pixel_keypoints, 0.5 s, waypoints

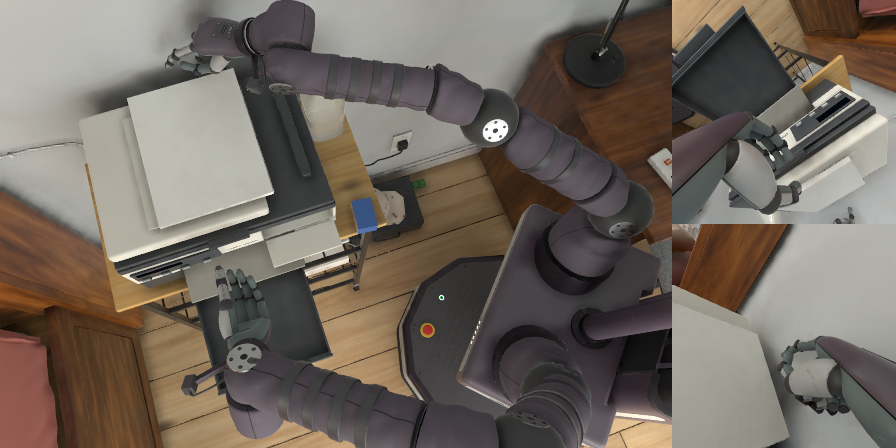R -247 -295 1006, -32 20 93, -91 -34 -24, 0, tips 34 89 105, 30 118 140, 5 32 67, -9 29 61, -21 31 56. L -198 92 897, -32 -91 28, 1 -30 -95, 30, tips 15 -20 139, 21 -64 141, 4 -65 140, -12 -65 136, -27 -68 121. Camera 1977, 1 -30 -95

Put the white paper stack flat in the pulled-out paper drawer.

R380227500t500500500i500501500m500500499r500500500l500500500 L403660514382558511388568516t500500500i500500500m500500500r500500500l500500500
